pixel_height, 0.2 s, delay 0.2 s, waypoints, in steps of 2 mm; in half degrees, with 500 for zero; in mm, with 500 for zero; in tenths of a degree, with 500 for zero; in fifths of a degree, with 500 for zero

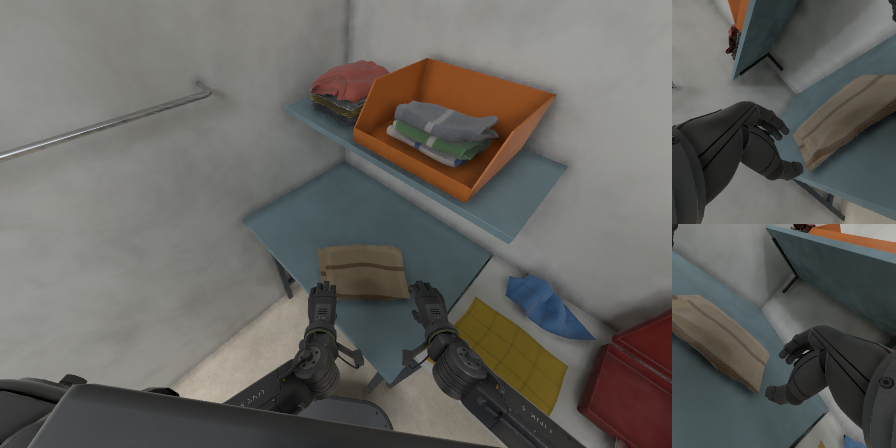R 196 604 243, -2 88 47, -3 -47 88, 42, tips 12 12 104, 18 67 105, 3 66 105, -11 67 102, -24 69 92. L -16 605 244, 1 88 47, -4 47 -88, 42, tips 12 -12 105, 18 -66 105, 3 -66 105, -11 -67 102, -23 -69 92. Base. Head 7 50. Camera 1488, 0 77 64, 100 0 0

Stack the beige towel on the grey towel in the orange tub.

R412300442500500500501t500501500i500500500m500500500r500500500l500500500 L329301441500500500501t500500500i500501500m500501500r500500500l501501500 B507545435 E500500
